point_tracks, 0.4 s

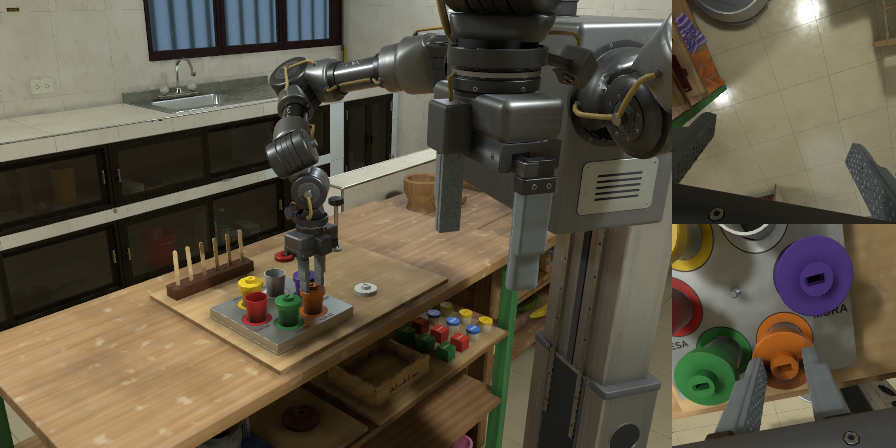R -51 123 1317, 0 94 35, 69 -25 68, 31. L 115 15 497, 0 94 35, 27 33 -90, 110. Base. Camera 677, 0 -94 -35
0: (310.4, 228.3, 1.276)
1: (302.2, 285.4, 1.300)
2: (319.6, 277.7, 1.335)
10: (492.9, 88.6, 0.456)
11: (524.7, 274.6, 0.439)
12: (444.7, 215.1, 0.556)
base: (0.000, 0.000, 0.000)

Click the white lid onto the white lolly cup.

0: (312.3, 221.4, 1.275)
1: (304.0, 278.6, 1.300)
2: (321.4, 271.1, 1.335)
10: (493.1, 88.8, 0.456)
11: (525.0, 274.7, 0.439)
12: (445.0, 215.1, 0.556)
